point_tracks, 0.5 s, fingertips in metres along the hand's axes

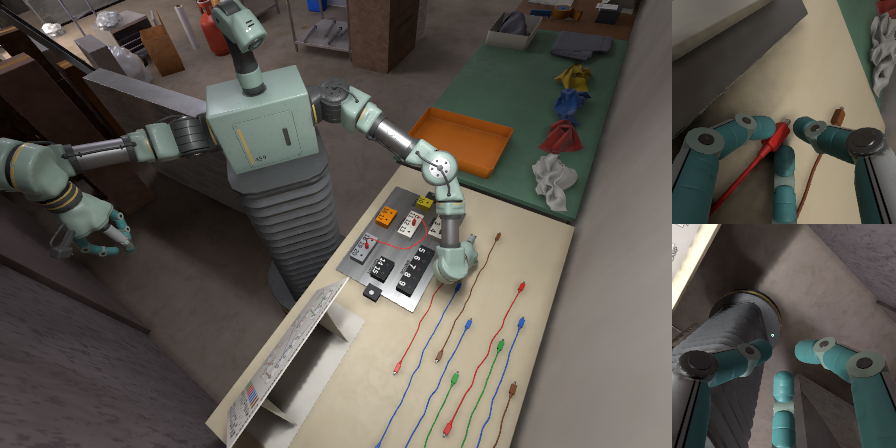R -480 46 674, 11 59 80, -90 -28 32, 23, tips 0 -20 147, 17 9 146, -17 9 146. L 460 78 1042, 57 -19 79, 28 -86 -42, 18, tips 0 17 147, 15 -8 146, -15 -8 146. Base. Camera 947, -10 -59 -80
0: (78.5, 210.6, 0.578)
1: (127.3, 246.6, 0.667)
2: (114.5, 240.9, 0.681)
3 thumb: (0.000, -0.020, 0.147)
4 index: (0.017, 0.009, 0.146)
5 middle: (-0.017, 0.009, 0.146)
10: (459.1, 255.3, 0.947)
11: (470.3, 240.9, 1.034)
12: (465.1, 250.2, 1.050)
13 thumb: (0.000, 0.017, 0.147)
14 index: (0.015, -0.008, 0.146)
15 middle: (-0.015, -0.008, 0.146)
base: (0.000, 0.000, 0.000)

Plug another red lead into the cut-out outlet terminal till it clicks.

0: (78.5, 210.6, 0.577)
1: (127.4, 246.7, 0.667)
2: (114.5, 240.9, 0.681)
4 index: (0.017, 0.010, 0.147)
5 middle: (-0.017, 0.010, 0.147)
10: (459.1, 256.3, 0.950)
11: (470.7, 241.7, 1.036)
12: (465.1, 251.5, 1.053)
14 index: (0.015, -0.012, 0.147)
15 middle: (-0.016, -0.012, 0.147)
